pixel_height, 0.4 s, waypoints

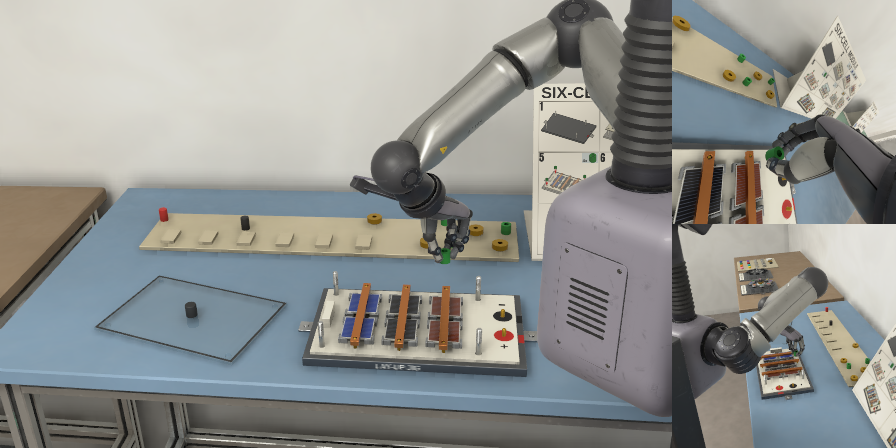R 132 587 1057, 2 100 3, 78 -4 62, 10, tips 13 28 104, 20 52 105, 5 50 105, -9 36 47. Base. Camera 694, -2 45 89, 100 5 0

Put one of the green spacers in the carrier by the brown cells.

R477303097499505500490t500507498i499497499m500496499r500500501 B500500500
